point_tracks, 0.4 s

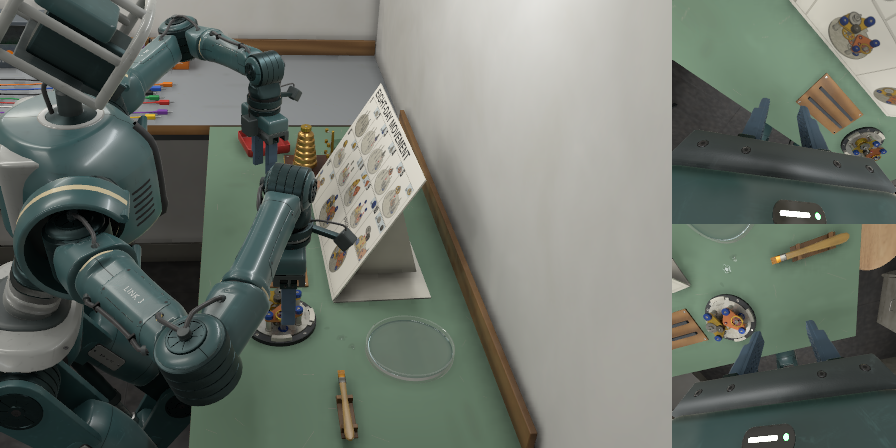R -74 122 1211, -5 84 55, 6 55 -83, 60. L -149 -125 1615, -6 84 54, 57 47 -67, 40. Base. Camera 935, 5 -84 -55
0: (288.3, 237.7, 1.145)
1: (286.9, 285.7, 1.244)
2: (287.3, 318.3, 1.177)
10: (263.5, 109.5, 1.550)
11: (270.7, 168.8, 1.595)
12: (255.9, 156.6, 1.635)
base: (0.000, 0.000, 0.000)

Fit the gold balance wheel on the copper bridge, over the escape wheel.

0: (288.8, 238.2, 1.143)
1: (287.1, 286.0, 1.242)
2: (287.9, 318.8, 1.176)
